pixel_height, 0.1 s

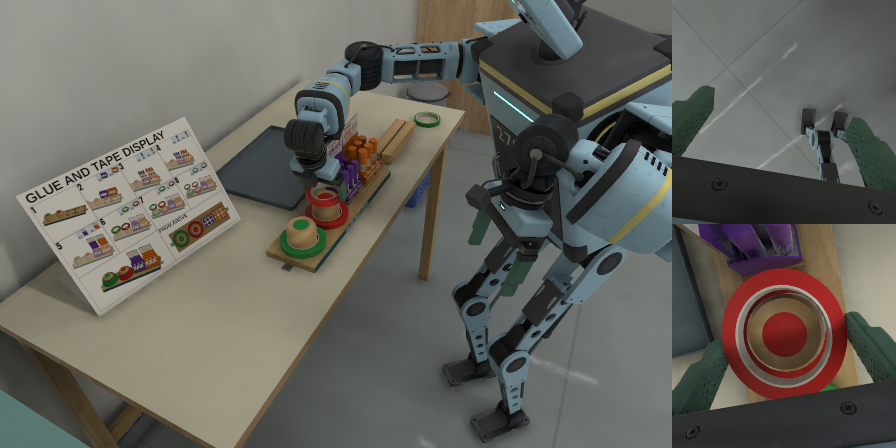R -49 728 1012, 17 93 32, 88 0 -47, 96. L 231 547 558, -19 98 -7, -18 3 98, 110. Base. Camera 833, -2 64 77, 100 3 0

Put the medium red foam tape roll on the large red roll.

R324192099501500499499 L491261286
